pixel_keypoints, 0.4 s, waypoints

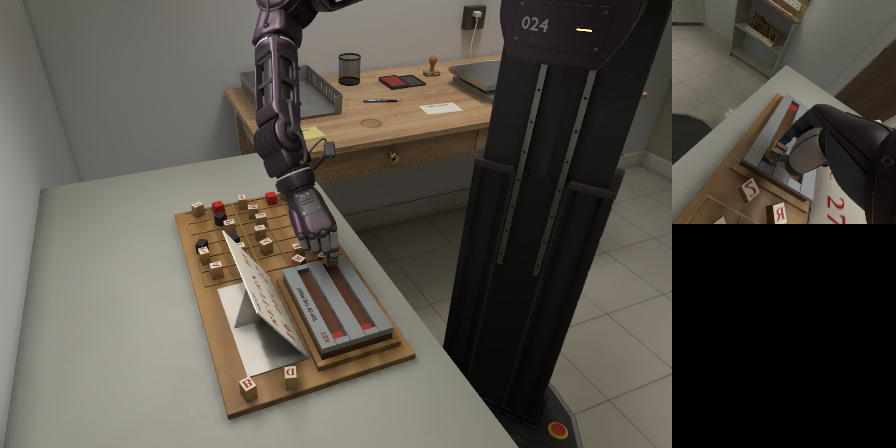R -10 47 849, 19 77 61, 37 52 -77, 4, tips 13 27 104, 13 51 105, 5 38 52, -9 36 47, -19 36 43. Base. Camera 591, 0 -83 -56

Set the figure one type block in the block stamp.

R478466514490545511495556515t502516494i503485494m500500501r500500500l500500500 B500500500
